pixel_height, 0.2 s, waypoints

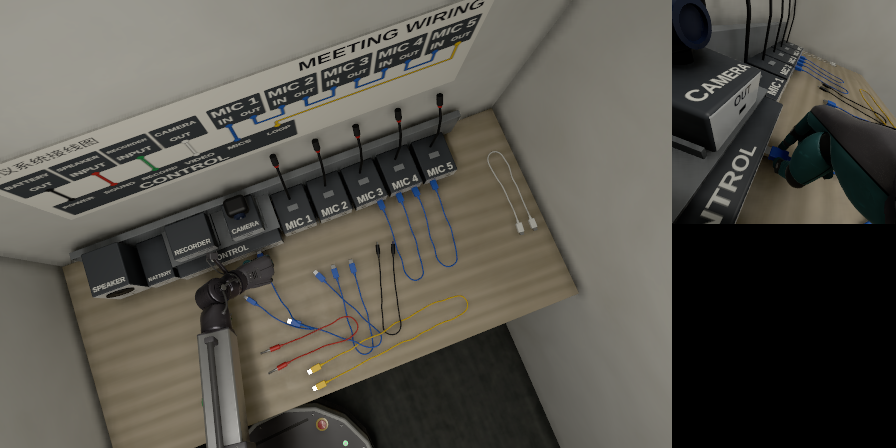R -220 1372 150, -9 94 31, 96 0 28, 0, tips 13 37 121, 16 62 122, 7 32 76, -8 29 71, -16 29 62. Base. Camera 1404, 0 98 18, 100 0 0

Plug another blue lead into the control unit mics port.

R259256032501502500500t506529485i505470488m500500500r500500498l501500502 B500500500
